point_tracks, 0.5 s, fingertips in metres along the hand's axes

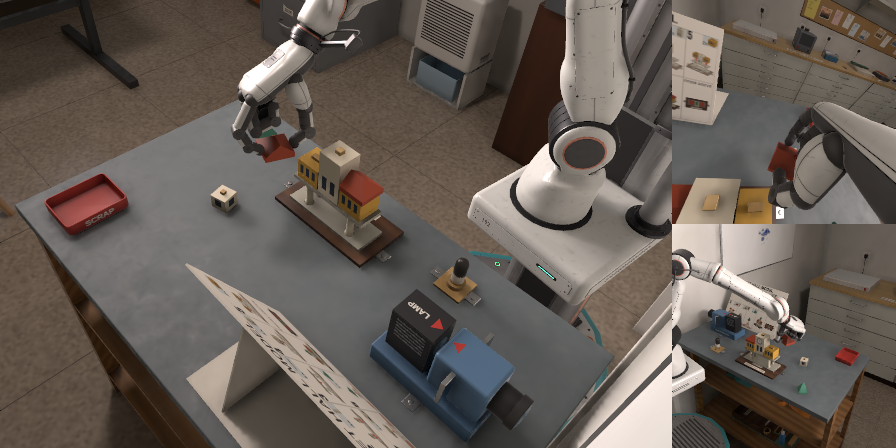R -111 -139 1058, 3 84 54, -91 24 -32, 29, tips 22 32 158, 23 101 160, 9 63 90, -15 61 80, -31 60 73. Camera 849, 6 -68 -73
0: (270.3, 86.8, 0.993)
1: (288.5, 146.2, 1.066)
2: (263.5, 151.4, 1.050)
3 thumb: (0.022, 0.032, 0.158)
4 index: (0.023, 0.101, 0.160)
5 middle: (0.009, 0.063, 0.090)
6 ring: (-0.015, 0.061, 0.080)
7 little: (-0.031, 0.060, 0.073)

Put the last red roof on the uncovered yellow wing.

0: (306.1, 90.0, 1.011)
1: (322.8, 145.4, 1.088)
2: (309.7, 152.8, 1.071)
3 thumb: (0.023, 0.041, 0.155)
4 index: (0.024, 0.094, 0.158)
7 little: (-0.030, 0.059, 0.074)
